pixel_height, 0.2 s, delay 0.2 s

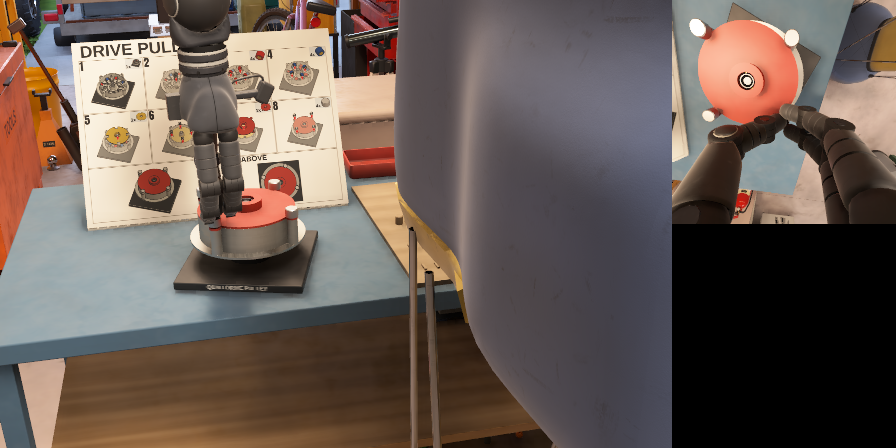R -163 413 967, 1 100 1, 32 0 -95, 0, tips 0 -8 175, 15 4 176, -15 10 178. Camera 534, -1 42 91, 100 2 0

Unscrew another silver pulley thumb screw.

R214203120499407500500t500509496i500495497m500490496
